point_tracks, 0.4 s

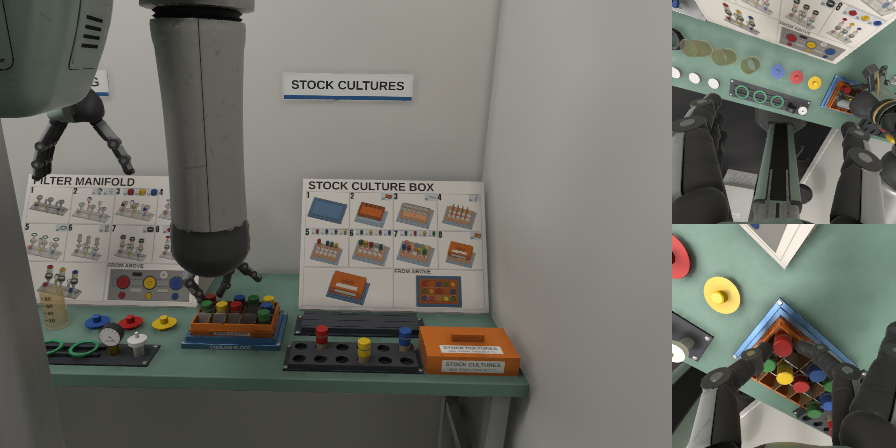R -258 141 1015, -2 95 31, 72 -20 66, 25, tips 0 -22 145, 23 103 129, 0 21 147, -23 102 130. L -466 -105 915, -1 95 31, 98 -5 18, 126, tips 0 76 145, 23 -74 147, 0 -74 147, -23 -74 147. Base. Camera 529, 1 -95 -32
0: (206.1, 236.7, 0.978)
1: (199.8, 294.9, 1.000)
2: (219.3, 288.5, 1.030)
3: (0.000, -0.022, 0.145)
4: (0.023, 0.103, 0.129)
5: (0.000, 0.021, 0.147)
6: (-0.023, 0.102, 0.130)
10: (74.1, 100.2, 0.877)
11: (125.7, 165.6, 0.928)
12: (41.0, 167.7, 0.901)
13: (0.000, 0.076, 0.145)
14: (0.023, -0.074, 0.147)
15: (0.000, -0.074, 0.147)
16: (-0.023, -0.074, 0.147)
base: (0.000, 0.000, 0.000)

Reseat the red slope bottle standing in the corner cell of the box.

0: (206.8, 237.0, 0.979)
1: (201.9, 294.4, 1.004)
2: (217.6, 289.5, 1.027)
3: (0.000, -0.016, 0.145)
4: (0.023, 0.102, 0.130)
5: (0.000, 0.015, 0.147)
10: (74.1, 100.2, 0.877)
11: (125.8, 165.6, 0.928)
12: (41.0, 167.7, 0.901)
